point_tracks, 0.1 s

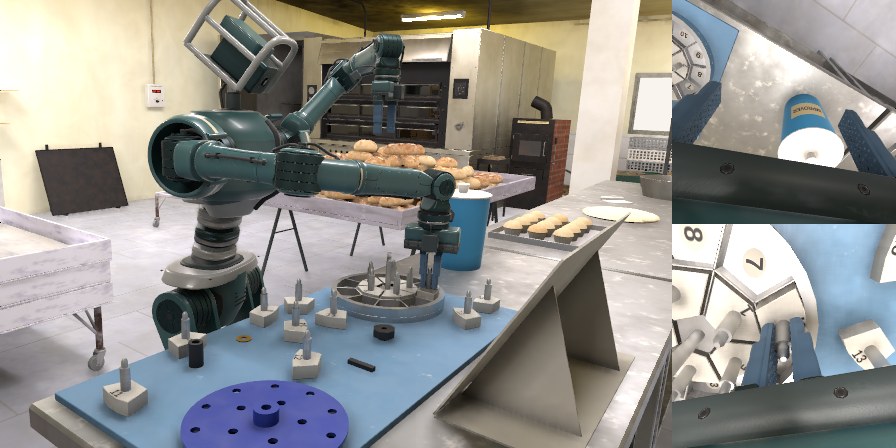R 198 123 1189, -3 98 22, 95 10 -28, 13. L 128 -251 1474, -3 98 21, 36 -18 91, 110. Base. Camera 436, 3 -98 -21
0: (432.3, 226.0, 1.163)
1: (420.4, 279.8, 1.194)
2: (436.0, 281.8, 1.184)
10: (385.7, 81.0, 1.449)
11: (390.2, 127.2, 1.533)
12: (376.1, 128.6, 1.415)
base: (0.000, 0.000, 0.000)

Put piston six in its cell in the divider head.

0: (432.1, 228.6, 1.164)
1: (423.3, 282.8, 1.193)
2: (432.7, 284.0, 1.188)
10: (385.7, 81.0, 1.449)
11: (390.1, 127.2, 1.533)
12: (376.1, 128.6, 1.415)
